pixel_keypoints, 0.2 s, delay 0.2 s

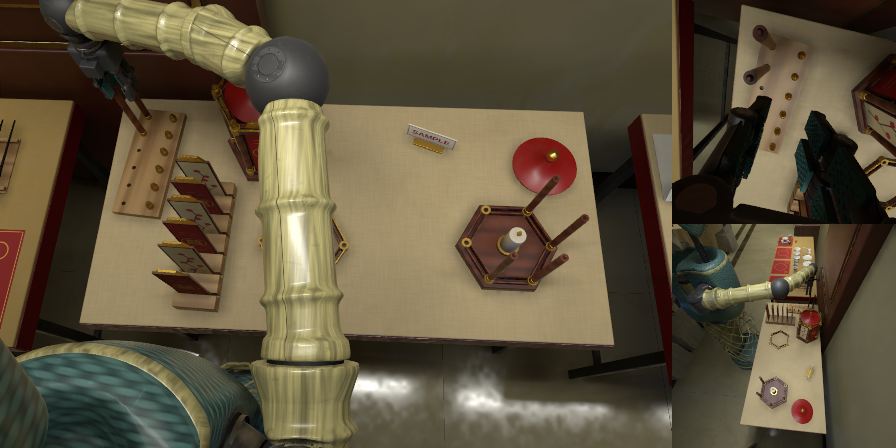R -464 -297 1146, 2 35 94, 99 12 -6, 36. Base. Camera 1252, -1 -34 -94

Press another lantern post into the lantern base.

R254244558266292553289296553 B500500500
